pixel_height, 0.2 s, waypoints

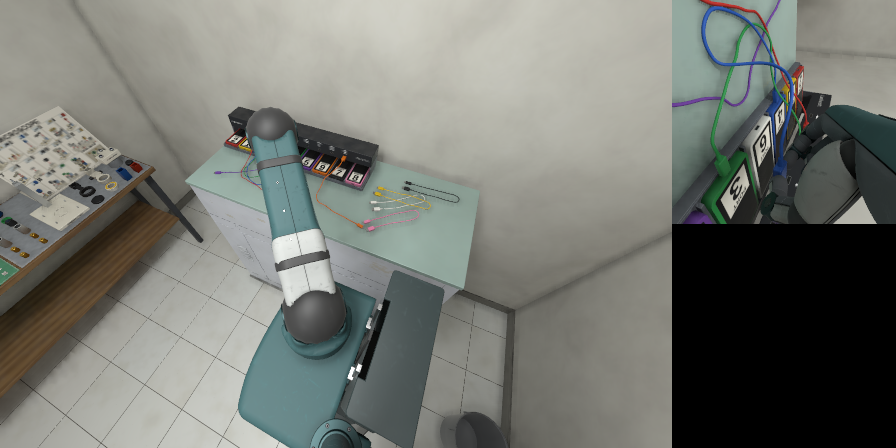R -225 698 853, 36 64 67, -88 0 47, 4, tips 18 33 107, 18 59 108, 7 45 62. Base. Head -66 55. Camera 784, 0 82 57, 100 0 0

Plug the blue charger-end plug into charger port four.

R277144094501498500496t502519487i504483489m500500500 B500500500
